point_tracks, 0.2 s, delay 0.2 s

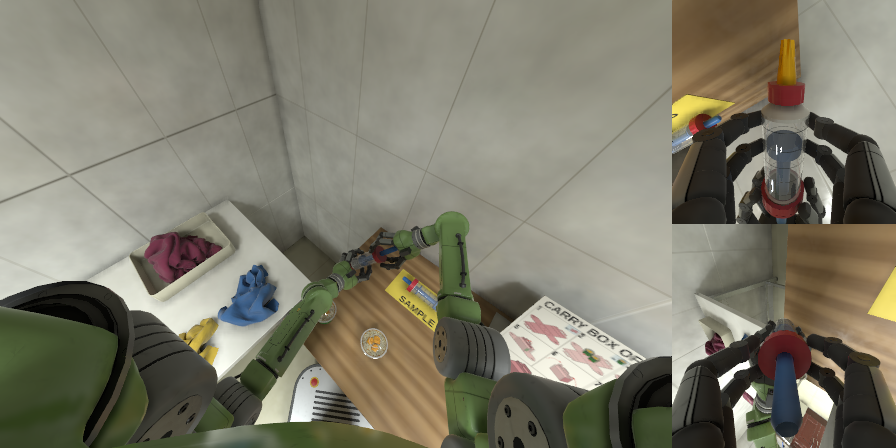R 151 105 774, -62 38 69, 63 77 15, 52, tips 19 -34 147, 18 33 147, -18 32 147, -18 -31 146. L 96 140 837, 60 -30 74, -49 -87 4, 39, tips 18 28 146, 18 -27 145, -18 -27 145, -18 28 146. Base. Camera 879, 0 -61 -80
0: (408.2, 242.4, 0.692)
1: (372.6, 245.6, 0.769)
2: (384.9, 261.0, 0.779)
3: (0.019, -0.034, 0.147)
4: (0.018, 0.033, 0.147)
5: (-0.018, 0.032, 0.147)
6: (-0.018, -0.031, 0.146)
10: (341.9, 275.7, 0.748)
11: (356.7, 253.5, 0.838)
12: (364.5, 267.4, 0.836)
13: (0.018, 0.028, 0.146)
14: (0.018, -0.027, 0.145)
15: (-0.018, -0.027, 0.145)
16: (-0.018, 0.028, 0.146)
base: (0.000, 0.000, 0.000)

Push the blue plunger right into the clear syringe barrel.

0: (400.6, 245.3, 0.710)
1: (365.0, 247.8, 0.783)
2: (380.2, 263.3, 0.803)
3: (0.019, -0.040, 0.147)
4: (0.018, 0.040, 0.147)
5: (-0.018, 0.040, 0.147)
6: (-0.018, -0.041, 0.146)
10: (341.6, 275.7, 0.748)
11: (357.6, 255.2, 0.837)
12: (363.4, 265.7, 0.835)
13: (0.018, 0.007, 0.139)
14: (0.018, 0.000, 0.135)
15: (-0.018, -0.001, 0.137)
16: (-0.018, -0.002, 0.134)
